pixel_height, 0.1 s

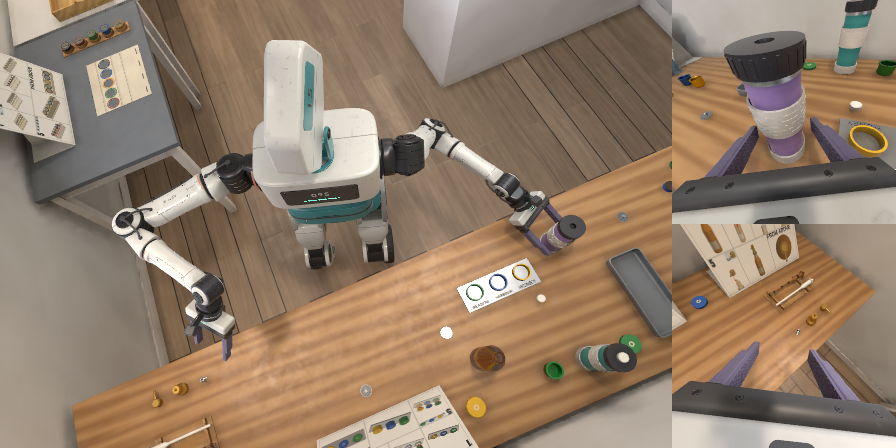R -502 1168 49, -25 83 -50, -89 0 45, 90. L 564 1333 388, 65 51 -56, -65 0 -76, 96. Base. Camera 1389, -11 94 33, 99 12 0

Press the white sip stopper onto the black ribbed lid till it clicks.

R212346221 L547232073507500508500 B500500500
